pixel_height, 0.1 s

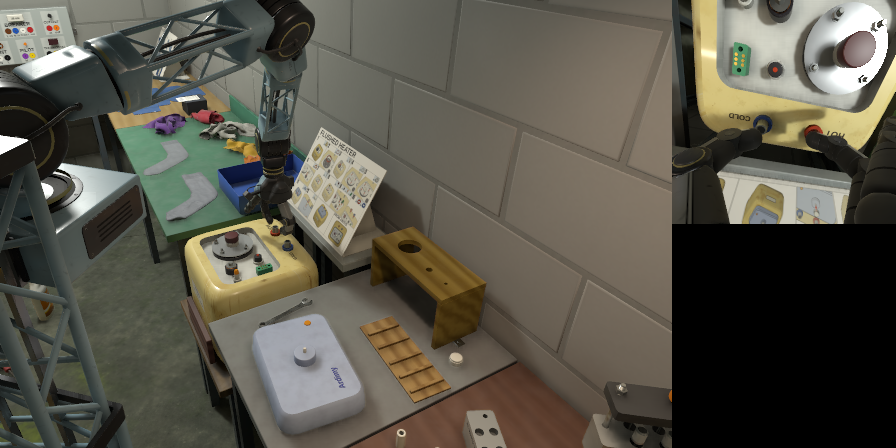R -178 790 1286, -1 100 1, -61 -1 79, 54, tips 0 -39 162, 30 125 157, 0 38 166, -30 125 157. Camera 878, 0 52 85, 100 0 0

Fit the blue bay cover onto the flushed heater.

R278234096500526501501t500500500i500499500m500500500r500499500
